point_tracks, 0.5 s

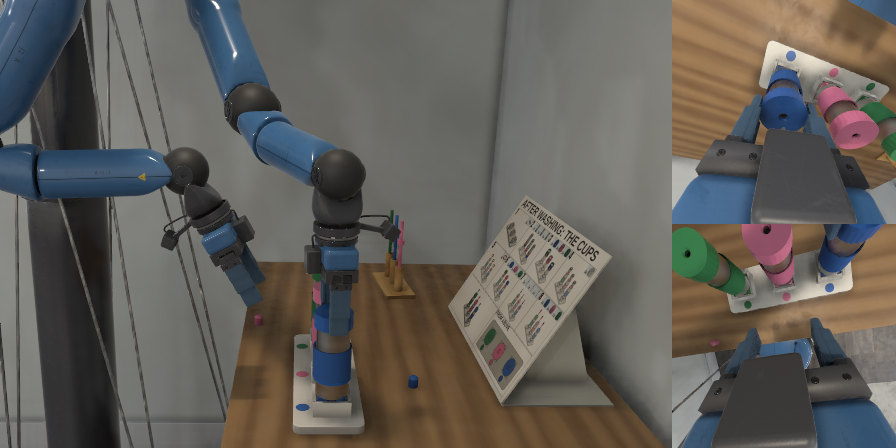R -138 105 1147, 45 84 30, 5 31 -95, 73. L -3 144 1049, -3 96 27, -20 -27 94, 59. Base. Camera 586, 3 -96 -27
0: (216.7, 225.3, 1.111)
1: (254.3, 275.1, 1.191)
2: (250.5, 297.3, 1.103)
10: (335.4, 242.0, 1.016)
11: (328.4, 306.9, 1.086)
12: (338.5, 327.7, 1.012)
base: (0.000, 0.000, 0.000)

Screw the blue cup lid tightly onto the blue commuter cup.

0: (216.6, 225.3, 1.111)
1: (254.2, 275.1, 1.191)
2: (250.4, 297.3, 1.103)
10: (334.8, 241.7, 1.016)
11: (348.2, 310.5, 1.073)
12: (317.1, 322.7, 1.026)
